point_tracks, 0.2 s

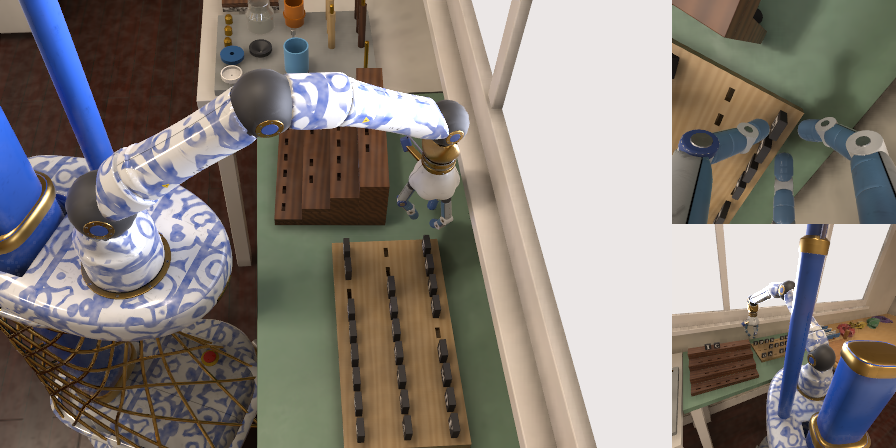R 176 -22 1373, -2 58 82, 100 -2 4, 30, tips 0 -24 147, 20 12 146, -20 11 147. Base. Camera 1218, 1 -58 -81
0: (434.6, 172.4, 1.275)
1: (413.4, 212.1, 1.372)
2: (439.1, 211.5, 1.374)
3: (0.000, -0.024, 0.147)
4: (0.020, 0.012, 0.146)
5: (-0.020, 0.011, 0.147)
base: (0.000, 0.000, 0.000)

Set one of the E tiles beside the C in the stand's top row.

0: (437.9, 190.2, 1.285)
1: (416.9, 228.5, 1.382)
2: (442.4, 227.8, 1.384)
3: (0.000, -0.023, 0.147)
4: (0.019, 0.011, 0.146)
